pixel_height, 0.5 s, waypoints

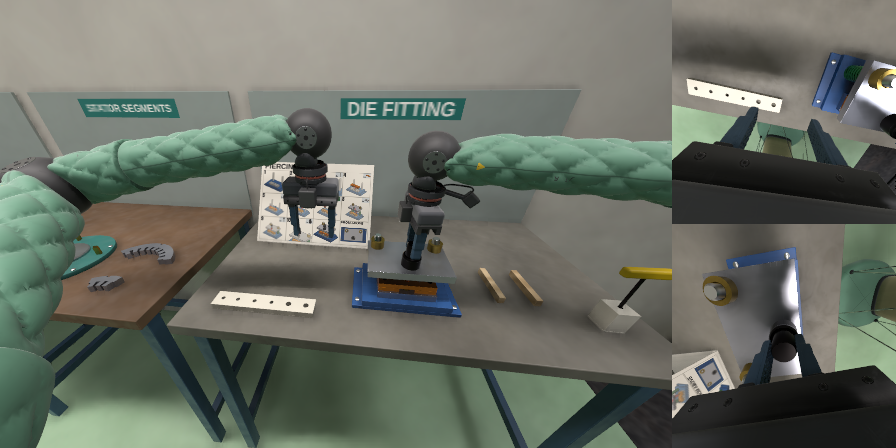R 178 300 423, 0 100 3, -2 3 -100, 31. L -52 266 446, 0 100 0, 99 0 -11, 70. Base. Camera 472, 0 49 87, 100 0 0

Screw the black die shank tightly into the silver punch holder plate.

R413248172500627503469 L313229207500500500500 B500500500
